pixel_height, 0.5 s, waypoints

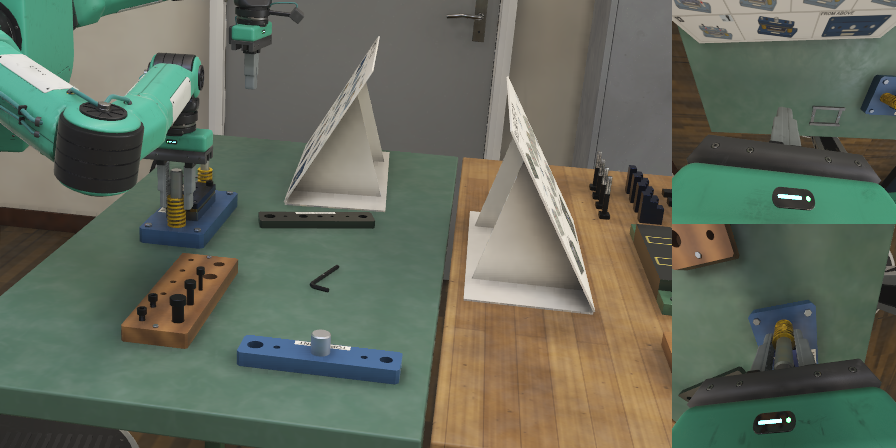R -238 514 1516, 0 100 1, -99 0 15, 29. L -153 400 1954, 0 100 0, -27 0 -96, 0. Base. Camera 582, 2 34 94, 100 -5 0

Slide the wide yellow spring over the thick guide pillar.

R176201066499500500515 L250082182500500500500
